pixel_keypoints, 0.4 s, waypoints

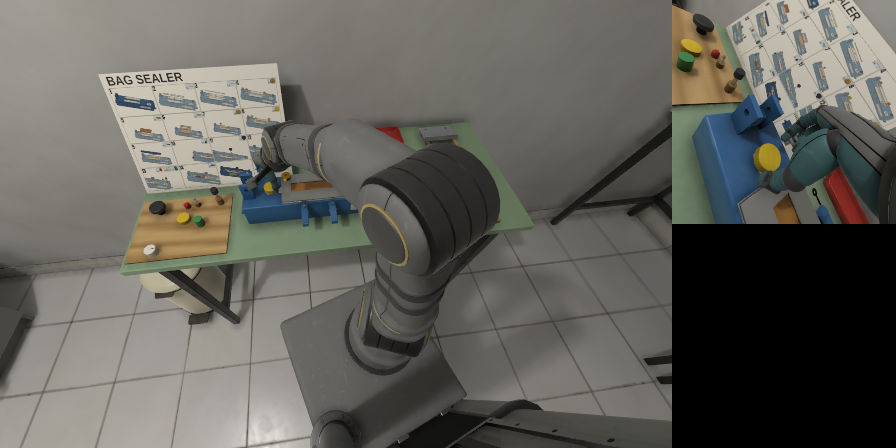R -166 -104 652, -2 54 84, -60 -68 42, 31, tips 12 10 104, 12 70 105, 5 37 62. Base. Head -25 57. Camera 1374, 0 -54 -84

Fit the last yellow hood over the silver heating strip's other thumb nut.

R380356408404433419393411426t500498500i500501500m500500500 B500500500
